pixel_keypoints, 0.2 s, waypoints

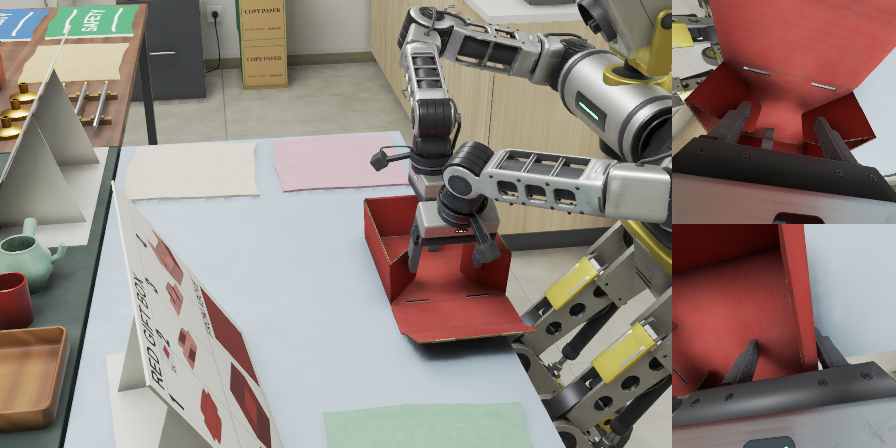R 155 16 1494, 1 88 47, -16 -46 87, 69. L 167 56 1337, -6 61 79, -99 7 -13, 89. Base. Camera 739, -1 -88 -48

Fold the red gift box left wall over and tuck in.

R593424502597540502583499504 L625487481589563484633558480
